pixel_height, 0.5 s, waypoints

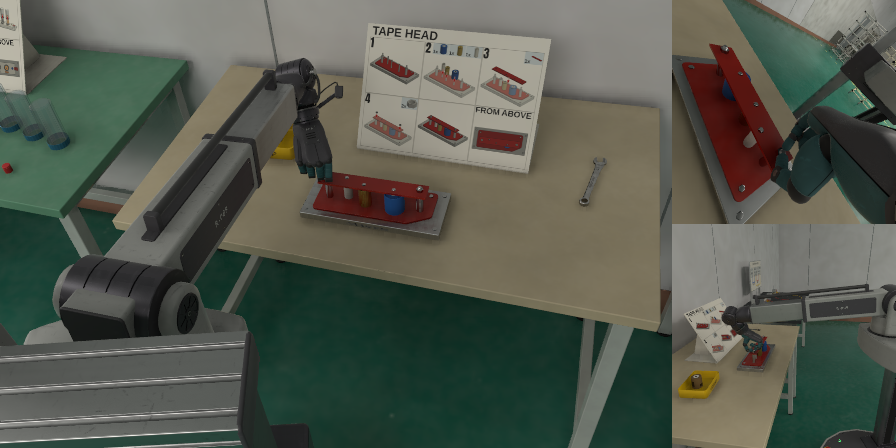R -119 975 1108, 2 100 6, 21 5 -98, 0, tips 18 36 105, 19 57 104, 7 33 70, -8 29 64, -17 31 57. Base. Camera 1058, -7 71 70, 100 10 0

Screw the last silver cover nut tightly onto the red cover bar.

R325176083502520501501t500511493i502490494m500500500r500500499l501500501 B500500500
